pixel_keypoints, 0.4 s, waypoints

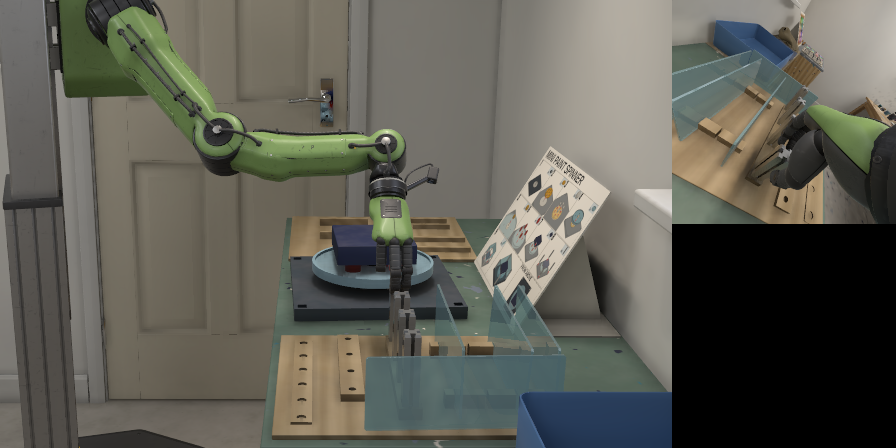R 102 95 1541, -1 97 26, 2 26 -97, 40, tips 15 19 124, 24 75 126, 6 74 125, -10 40 66. Base. Camera 627, 1 -96 -27

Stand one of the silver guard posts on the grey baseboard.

R562479500559578496562591503t500506500i500493500m500495500r500500500 B500500500
